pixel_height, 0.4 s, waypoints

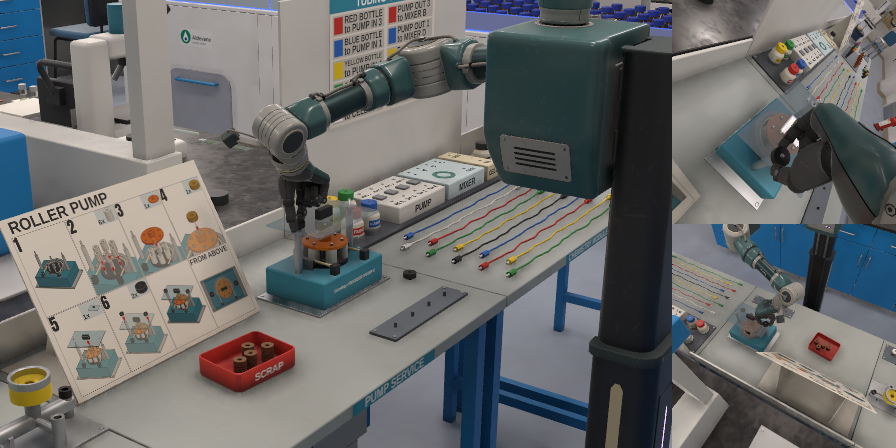R -73 607 1728, -1 100 1, 36 -1 93, 11, tips 13 29 124, 15 65 125, 6 45 63, -10 42 56, -22 42 51. Base. Camera 768, 0 33 94, 100 0 0

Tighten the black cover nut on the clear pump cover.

R297220161500430498506t501495500i500504500m500500500r500499500l501499500 B500500500
